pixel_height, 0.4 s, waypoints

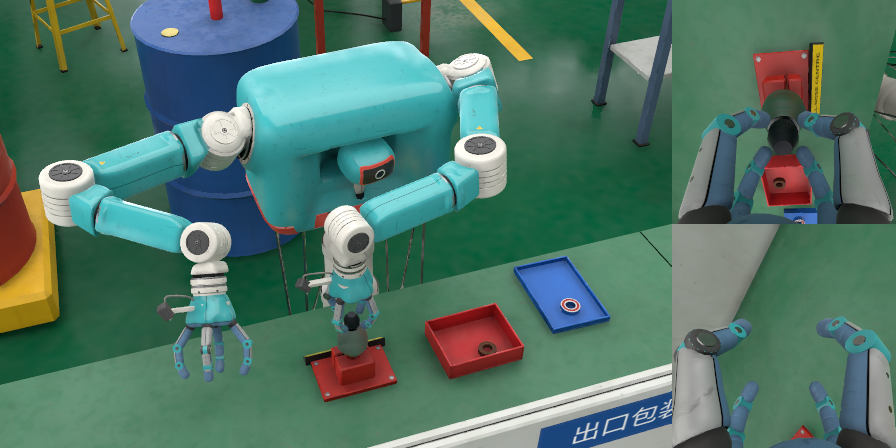R -241 1071 914, 4 75 -66, 2 66 75, 84, tips 0 -49 123, 49 0 123, 0 48 123, -48 0 123. L -10 1141 1093, 0 100 0, -85 0 53, 40, tips 0 27 123, 27 0 123, 0 -27 123, -27 0 123. Base. Camera 1304, -2 64 77, 100 4 0

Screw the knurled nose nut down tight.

R214369232501500501501t500499500i500500500m500500501r500500500 L351317163500403500499t500500500i500500500m500500500r500500500 B500500500
